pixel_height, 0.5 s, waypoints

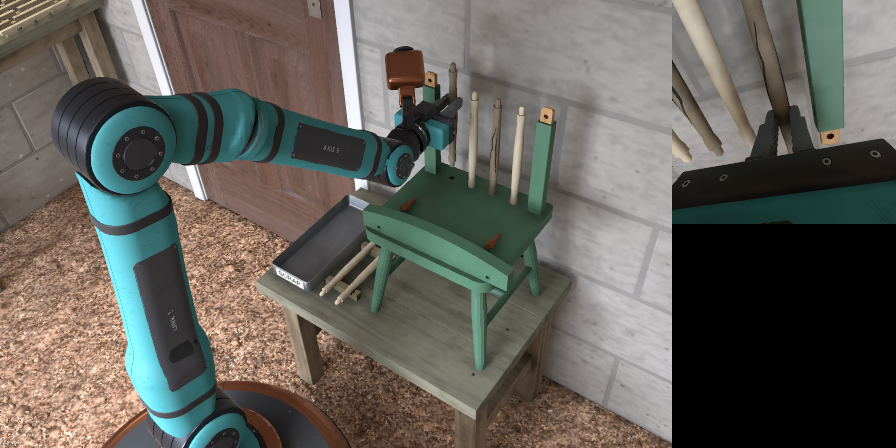R 148 777 1167, 64 0 77, -77 -1 64, 16. Camera 1242, -7 68 73, 99 11 0

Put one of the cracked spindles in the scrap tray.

R424108472494498505484
